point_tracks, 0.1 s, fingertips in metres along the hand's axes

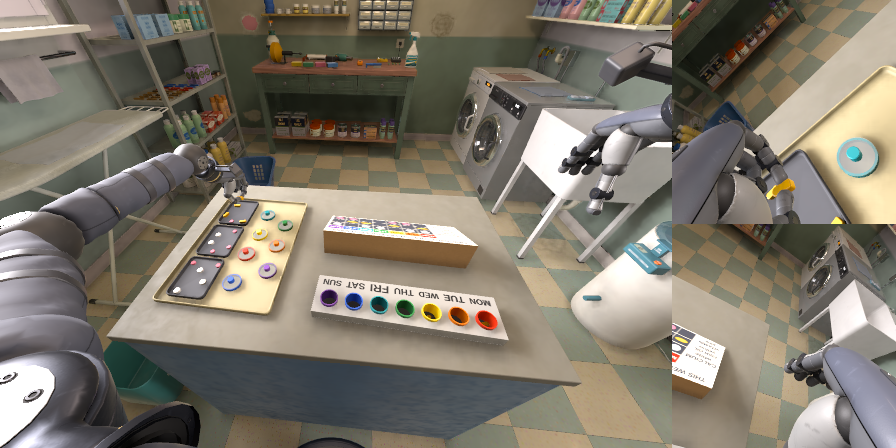R 385 -62 386, 0 74 67, 34 -63 70, 96, tips 15 -12 123, 21 106 124, 4 106 125, -13 107 122, -28 104 102. L -308 -78 796, 0 74 68, -24 66 -72, 0, tips 17 -35 106, 19 -55 108, 7 -45 64, -10 -42 57, -22 -42 52. Base. Head 20 42. Camera 553, 0 -74 -67
0: (644.6, 101.7, 0.306)
1: (594.7, 205.1, 0.345)
2: (568.2, 166.3, 0.426)
3 thumb: (0.015, -0.012, 0.123)
4 index: (0.021, 0.106, 0.124)
5 middle: (0.004, 0.106, 0.125)
6 ring: (-0.013, 0.107, 0.122)
7 little: (-0.028, 0.104, 0.102)
10: (228.8, 165.7, 0.715)
11: (238.1, 200.7, 0.789)
12: (241.4, 197.0, 0.803)
13 thumb: (0.017, -0.035, 0.106)
14 index: (0.019, -0.055, 0.108)
15 middle: (0.007, -0.045, 0.064)
16 ring: (-0.010, -0.042, 0.057)
17 little: (-0.022, -0.042, 0.052)
base: (0.000, 0.000, 0.000)
head: (0.347, 0.736)

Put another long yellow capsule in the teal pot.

0: (645.2, 101.7, 0.305)
1: (595.1, 205.2, 0.345)
2: (568.5, 166.4, 0.426)
10: (235.8, 165.2, 0.681)
11: (244.8, 201.9, 0.755)
12: (248.1, 198.1, 0.769)
13 thumb: (0.018, -0.038, 0.104)
14 index: (0.019, -0.052, 0.106)
16 ring: (-0.010, -0.041, 0.058)
17 little: (-0.021, -0.042, 0.052)
